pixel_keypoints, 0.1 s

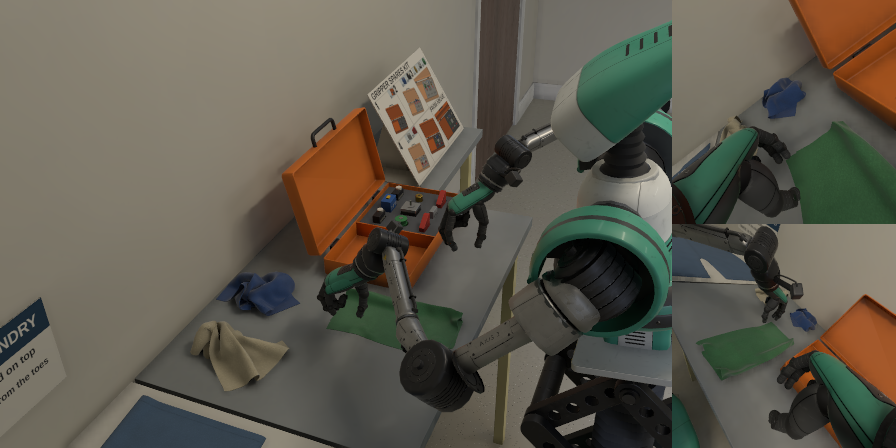R 284 42 1667, 7 93 36, -100 7 3, 37, tips 14 20 125, 24 73 125, 6 73 126, -10 40 66, -21 39 59. L 23 182 1619, 7 85 52, 93 13 -35, 42, tips 15 -19 124, 23 -75 126, 6 -75 125, -10 -40 66, -21 -40 60. Base. Camera 1838, -6 -86 -51

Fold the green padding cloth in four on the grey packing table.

R626451499639527499616529499t500500500i500500500m500500500r500500500l500500500 L505558499t500500500i500500500m500500500r500499499l500500499 B500500500
